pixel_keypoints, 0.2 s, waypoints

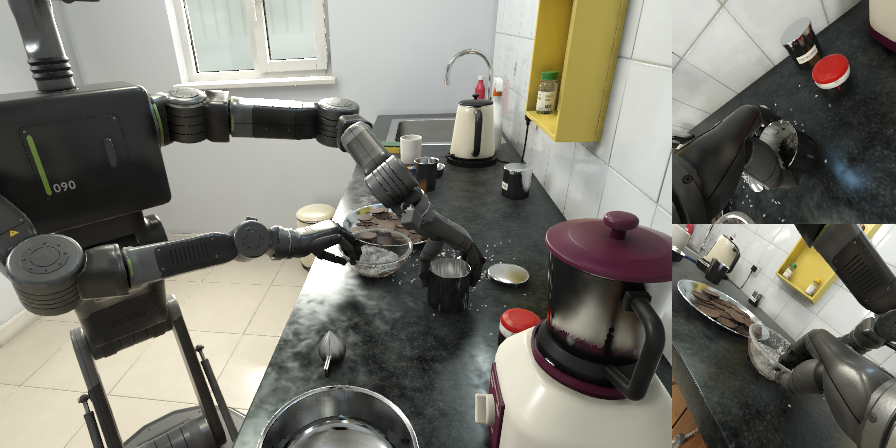R 17 72 909, 57 61 55, 71 -71 5, 0, tips 15 41 124, 21 54 125, 4 57 125, -12 63 121, -28 53 109. L 211 104 805, 6 90 43, -100 5 3, 70, tips 15 -5 124, 21 -90 125, 5 -90 125, -13 -84 122, -28 -86 109. Camera 1410, -6 -90 -42

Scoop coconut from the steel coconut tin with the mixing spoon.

R473498499503555500512542500t507526488i498480490m500493497r501498499l500500500 L614495500591582500631580501t500497500i500502500m500502500r500500500l500499500
